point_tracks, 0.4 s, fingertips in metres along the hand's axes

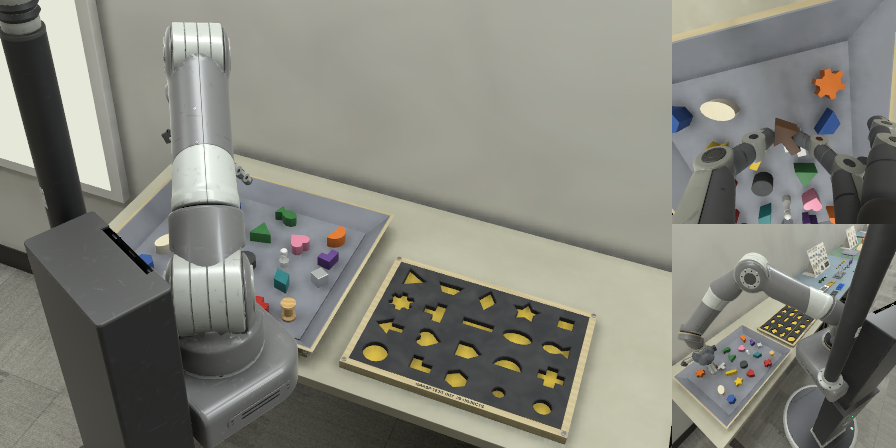R -302 -57 1861, 0 75 66, 63 -51 58, 23, tips 0 -24 176, 30 112 167, 0 22 178, -30 112 167. Base. Camera 2042, 2 -77 -64
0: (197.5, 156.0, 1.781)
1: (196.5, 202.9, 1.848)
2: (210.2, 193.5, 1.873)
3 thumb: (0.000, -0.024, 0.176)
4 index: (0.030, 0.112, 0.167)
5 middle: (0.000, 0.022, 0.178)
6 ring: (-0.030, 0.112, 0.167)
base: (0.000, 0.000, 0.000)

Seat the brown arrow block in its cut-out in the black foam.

0: (233.1, 171.6, 1.731)
1: (232.9, 217.4, 1.802)
2: (242.5, 211.4, 1.818)
3 thumb: (0.000, -0.020, 0.174)
4 index: (0.030, 0.103, 0.173)
5 middle: (0.000, 0.015, 0.176)
6 ring: (-0.030, 0.103, 0.173)
